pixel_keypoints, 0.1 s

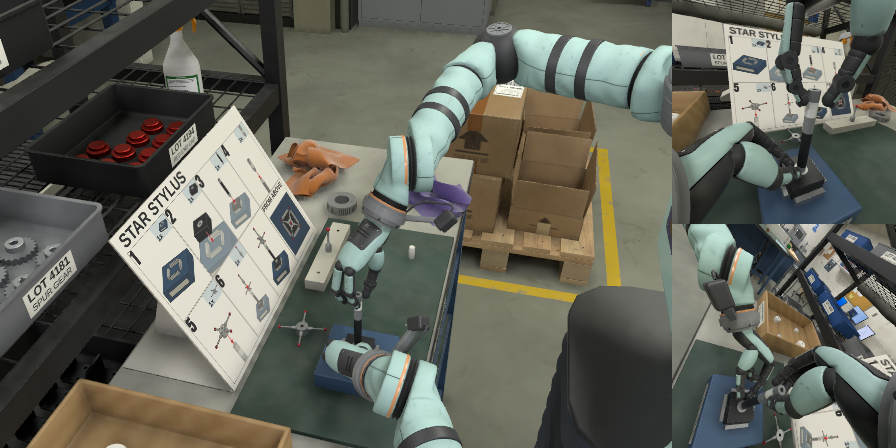R 33 102 923, 2 80 60, -79 38 -48, 11, tips 13 28 105, 20 51 106, 5 52 106. L 29 188 962, 21 11 97, 96 15 -23, 0, tips 15 -32 105, 14 -46 105, 5 -37 61. Base. Camera 1649, -2 -81 -59

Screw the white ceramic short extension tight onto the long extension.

R521504501526599498516610502t500505500i500494500m500494500 L501699502525690501512686501t498501499i500499501m500500499 B500500500
